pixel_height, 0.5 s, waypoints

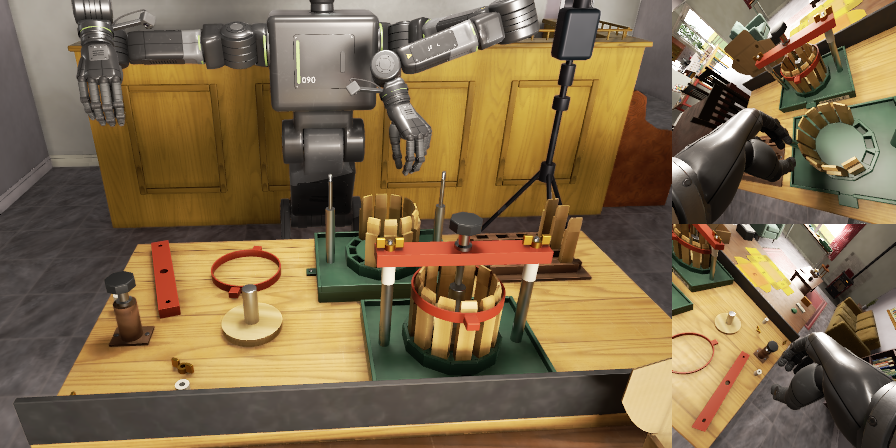R -437 297 1031, 0 100 0, 32 0 -95, 30, tips 15 24 124, 21 69 125, 4 69 125, -12 70 122, -28 72 109. L 156 435 1115, 1 100 1, -52 -1 86, 19, tips 15 -30 125, 23 -64 126, 7 -64 125, -10 -40 65, -22 -39 59. Base. Camera 674, 0 46 89, 100 0 0

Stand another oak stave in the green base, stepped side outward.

R117114377500500500501t500500500i500499500l500500500 L476153268499524500501t500500500i500500500m500500500r500500500l500500500 B500500500
